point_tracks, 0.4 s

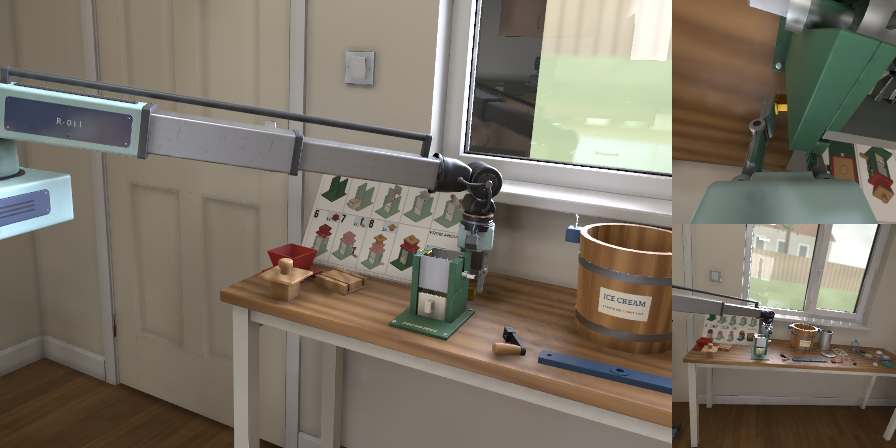R 292 129 1411, -3 96 26, -96 -10 25, 22. Base. Camera 540, 3 -96 -26
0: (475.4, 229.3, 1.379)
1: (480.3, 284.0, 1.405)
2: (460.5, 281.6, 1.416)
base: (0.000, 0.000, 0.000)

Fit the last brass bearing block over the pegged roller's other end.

0: (476.8, 184.0, 1.339)
1: (479.5, 241.0, 1.366)
2: (464.0, 239.1, 1.375)
